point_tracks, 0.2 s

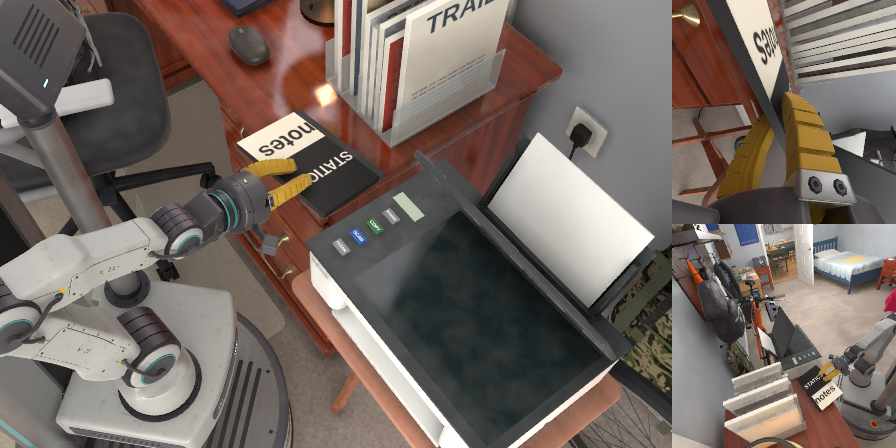R -63 -78 1186, 70 -36 62, 24 -69 -68, 18. Camera 998, 0 -54 -84
0: (240.5, 200.9, 1.112)
1: (294.4, 184.3, 1.199)
2: (299.1, 167.3, 1.173)

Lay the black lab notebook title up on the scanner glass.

0: (239.5, 198.6, 1.105)
1: (294.7, 178.8, 1.188)
2: (297.6, 168.3, 1.172)
